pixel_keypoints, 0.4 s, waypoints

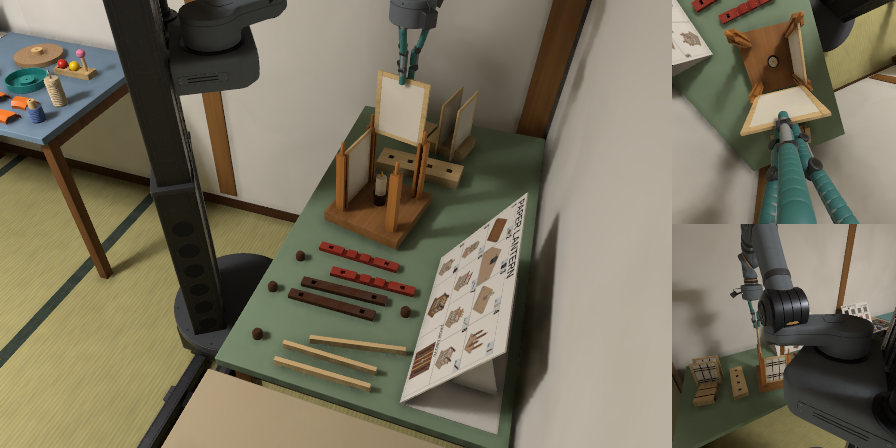R 165 -351 1278, -1 73 69, -100 -3 2, 11. Base. Camera 999, 0 -73 -69

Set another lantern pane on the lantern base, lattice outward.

R568275563567340559559340559 B500500500
